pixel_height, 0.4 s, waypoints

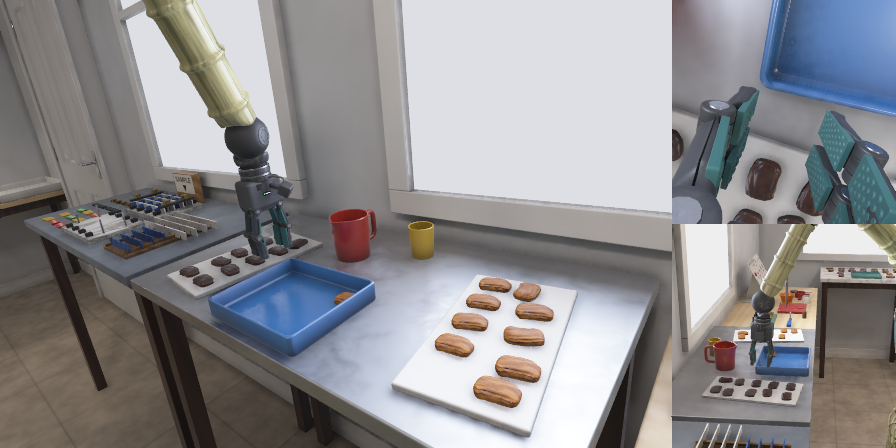R -180 314 853, 3 100 3, -73 4 -68, 50. Base. Camera 391, -4 32 95, 99 12 0

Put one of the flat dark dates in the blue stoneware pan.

R252241063499503502500 B500500500
